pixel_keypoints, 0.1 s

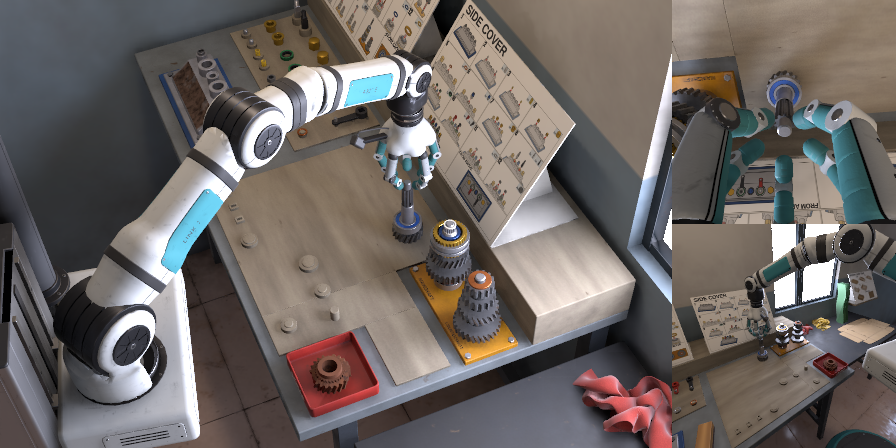R 139 -96 2020, 5 68 74, 60 -61 52, 39, tips 0 -27 146, 26 -8 147, 16 22 147, -16 23 146, -26 -8 146. Base. Camera 2407, -6 -68 -74

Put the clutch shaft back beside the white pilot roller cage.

R570379514562458514577433513t500502499i497501499m498497499r502498499l503501499 B500500500
